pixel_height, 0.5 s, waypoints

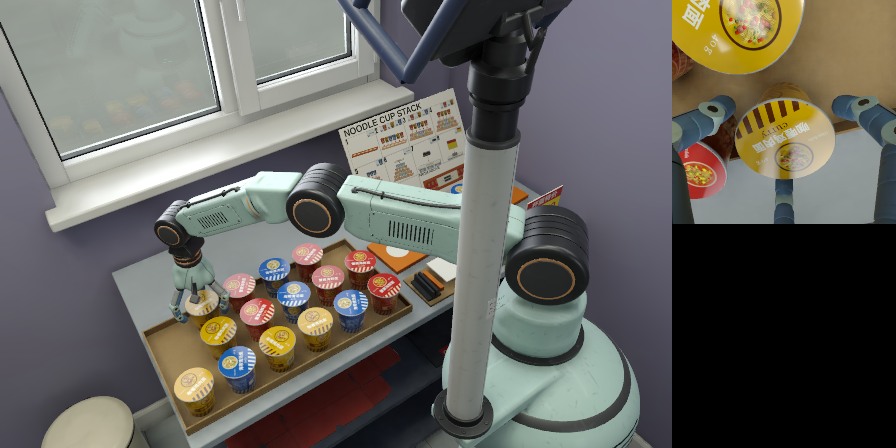R -355 940 834, 0 100 1, -97 -1 26, 91, tips 0 -54 147, 46 26 147, -46 27 147. Base. Camera 1014, -3 65 76, 100 4 0

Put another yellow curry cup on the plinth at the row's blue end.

R202304070500500500491t500505500i496498500m504497500 B500500500
